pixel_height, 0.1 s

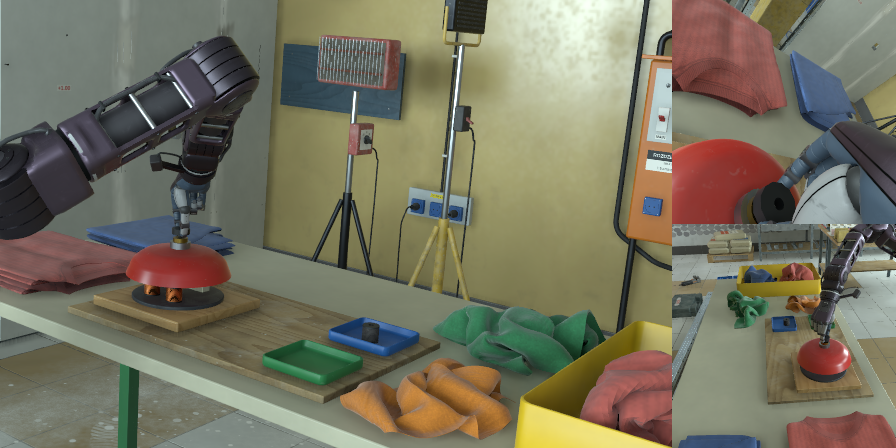R -249 347 1551, 0 100 0, -36 0 93, 14, tips 12 21 104, 12 58 105, 6 37 56, -8 34 51, -17 33 46. Base. Camera 505, 2 20 98, 100 -7 0

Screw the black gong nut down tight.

R180227158500524500486t503518494i502483495m500500498r500500499l500500499 B500500500
